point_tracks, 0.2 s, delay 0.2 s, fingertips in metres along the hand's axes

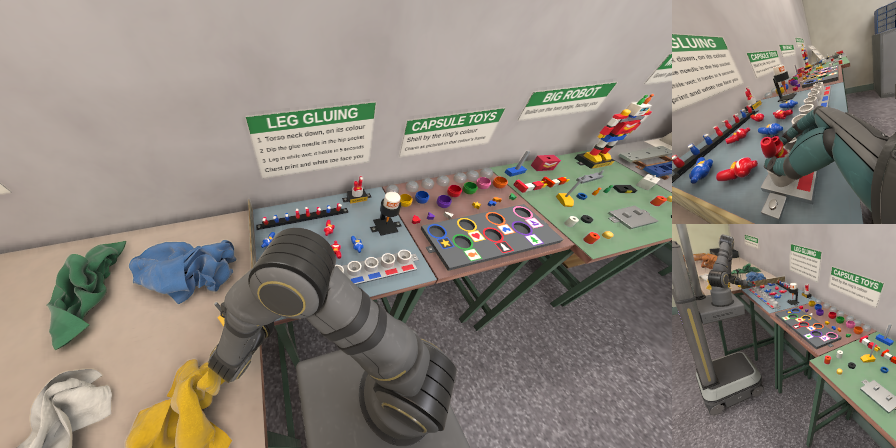R -145 154 664, -21 -39 90, 96 -24 12, 11, tips 14 22 105, 13 54 105, 6 37 56. Base. Head -15 48. Camera 1442, 0 -67 -74
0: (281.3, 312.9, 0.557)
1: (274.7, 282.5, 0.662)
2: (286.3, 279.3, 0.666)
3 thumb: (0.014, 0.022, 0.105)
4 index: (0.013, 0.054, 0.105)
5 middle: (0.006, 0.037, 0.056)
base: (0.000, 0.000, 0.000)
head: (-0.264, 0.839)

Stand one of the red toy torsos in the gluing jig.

0: (281.3, 312.8, 0.557)
1: (274.0, 282.6, 0.663)
2: (287.0, 279.1, 0.667)
3 thumb: (0.014, 0.019, 0.105)
4 index: (0.013, 0.058, 0.105)
5 middle: (0.006, 0.037, 0.055)
